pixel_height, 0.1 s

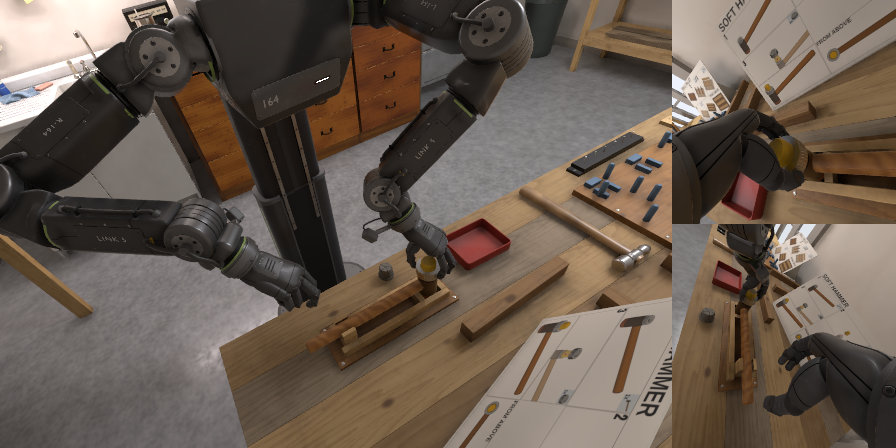R -145 488 329, 0 100 0, 98 0 -19, 44, tips 13 11 104, 20 67 105, 5 68 105, -8 34 56, -18 33 50. L 103 588 440, 0 100 0, -88 0 48, 45, tips 13 -12 104, 20 -68 106, 5 -70 105, -9 -33 56, -18 -33 50. Base. Camera 688, -10 70 71, 99 15 0

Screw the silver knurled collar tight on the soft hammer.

R293296200500500500499t500500500i500500500m500499500r500500500l499500499 L426267100500554501482t501480497i499510499m500512498r500500498l500500498 B500500500
